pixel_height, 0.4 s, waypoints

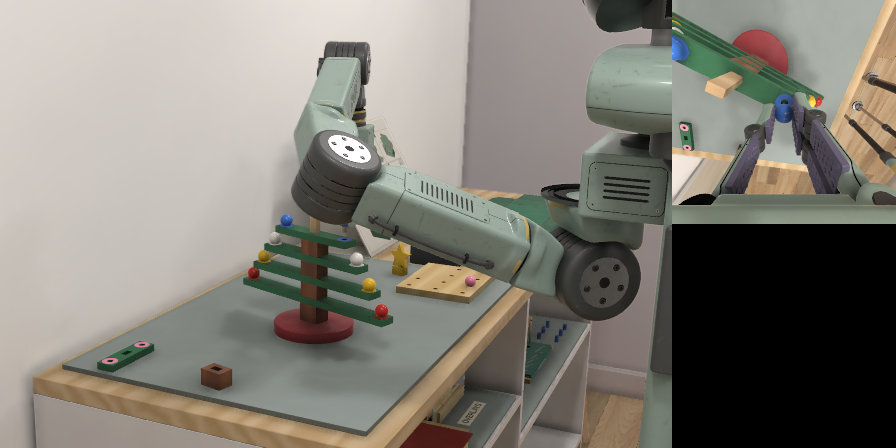R 20 357 1541, 0 100 0, 97 0 -24, 19. Base. Camera 585, 0 24 97, 100 -2 0

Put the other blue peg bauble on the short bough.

R344219218500500500492 B500500500
